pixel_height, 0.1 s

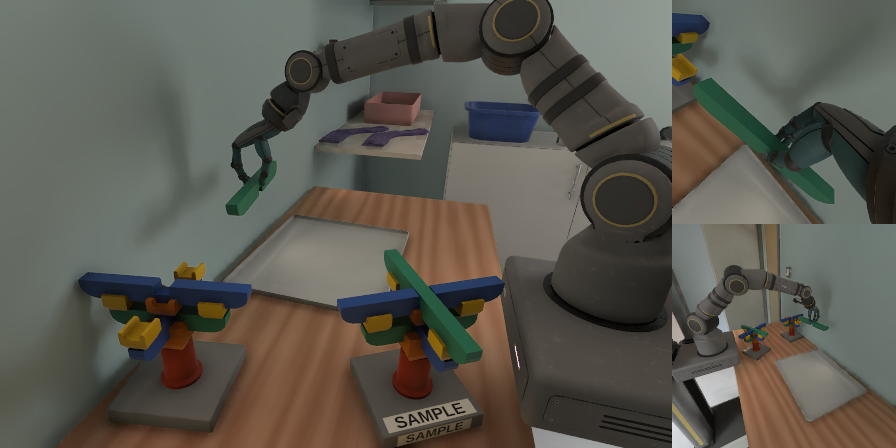R -151 237 706, 0 100 0, -99 0 15, 15, tips 12 24 105, 17 50 106, 3 52 105. Base. Camera 492, 1 42 91, 100 -2 0

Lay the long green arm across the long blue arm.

R252178255500500500485t502518493i500486495m500496499 B502550499
